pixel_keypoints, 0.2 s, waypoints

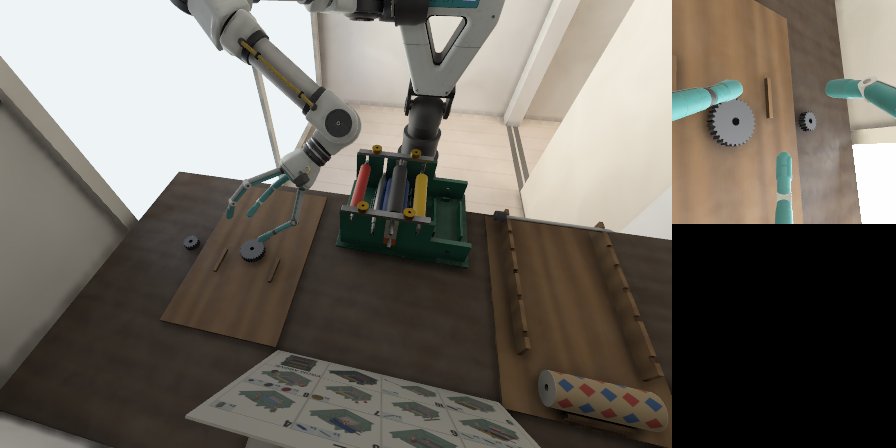R -196 -5 688, -72 66 23, -66 -75 11, 82, tips 0 -47 199, 41 24 200, -41 23 200. Base. Camera 644, -4 -63 -77

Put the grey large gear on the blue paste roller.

R444464553424539552399495553t500501500i500500500m500500500 B500500500
